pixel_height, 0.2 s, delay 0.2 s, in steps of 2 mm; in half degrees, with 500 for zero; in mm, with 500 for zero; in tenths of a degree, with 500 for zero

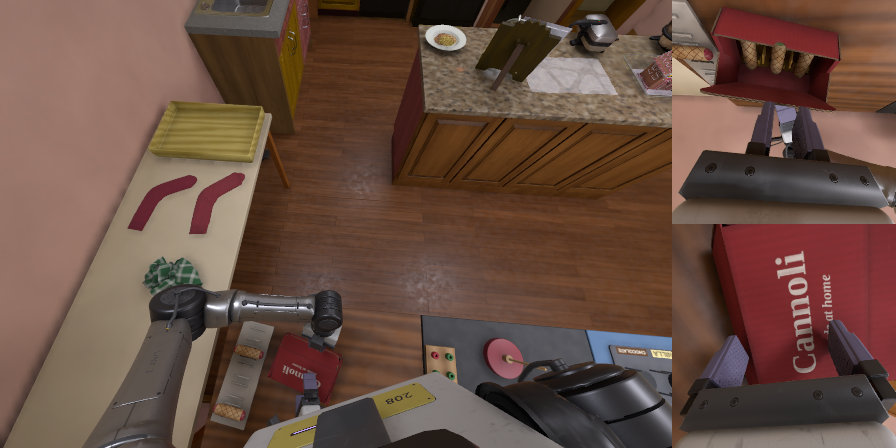R -97 845 -229, -20 70 69, 27 -63 73, 94. L -53 743 -85, -19 84 -50, 93 0 -36, 24. Base. Camera 1806, 0 93 36, 100 0 0

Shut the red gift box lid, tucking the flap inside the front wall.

R305387478500500500499 L318341516491500503500 B500500500
